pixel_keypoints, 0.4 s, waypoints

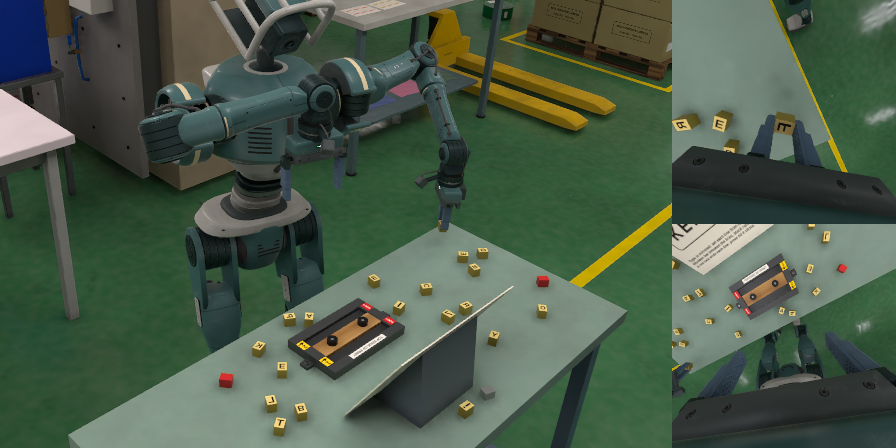R -48 -75 1643, -5 85 52, -86 23 -46, 110. L 292 -5 2158, -6 86 51, -9 -51 85, 25. Base. Camera 1163, 6 -85 -52

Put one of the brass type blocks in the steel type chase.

R478366500 L597453460590507460594518463 B500500500
